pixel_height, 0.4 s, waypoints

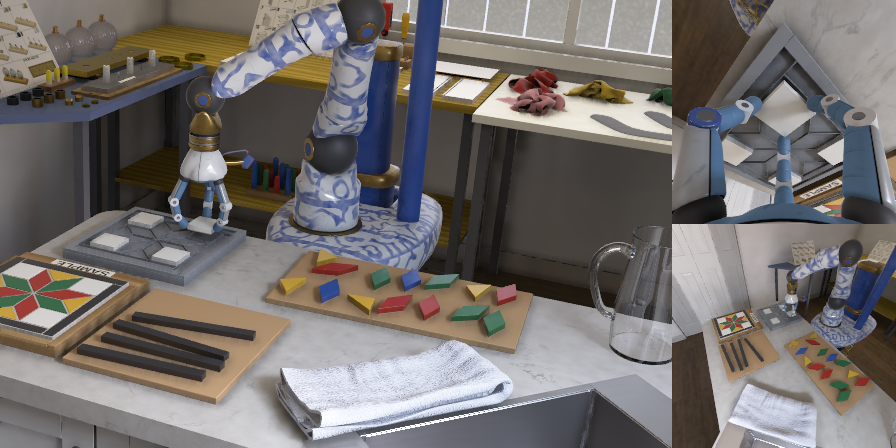R -211 736 1871, 0 100 0, -11 0 -99, 59, tips 0 -37 147, 33 19 147, -33 18 147. Base. Camera 789, 3 36 93, 100 -7 0

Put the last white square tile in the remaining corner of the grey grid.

R201226037500501500485t500505499i491496498m508496498 B500500500
